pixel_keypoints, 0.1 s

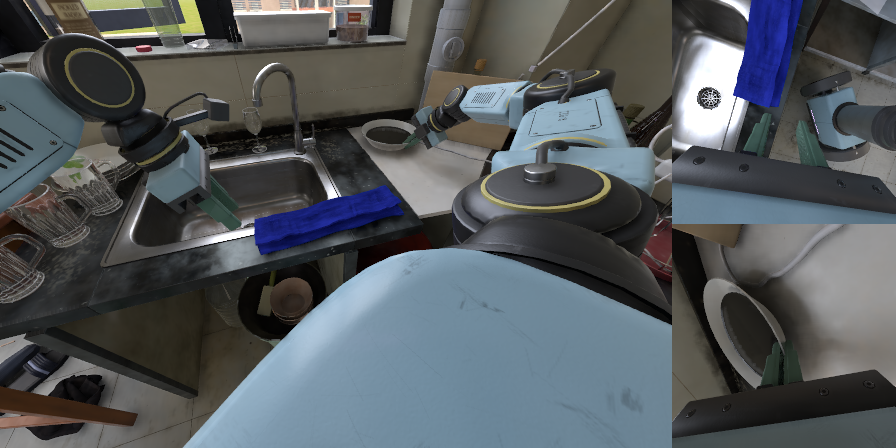R 246 -274 799, -40 19 90, 49 87 3, 3. L -174 -18 385, 32 57 76, 38 65 -65, 36. Camera 1107, 0 -70 -71

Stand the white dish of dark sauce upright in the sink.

R597349499570377500572382499 L332396500
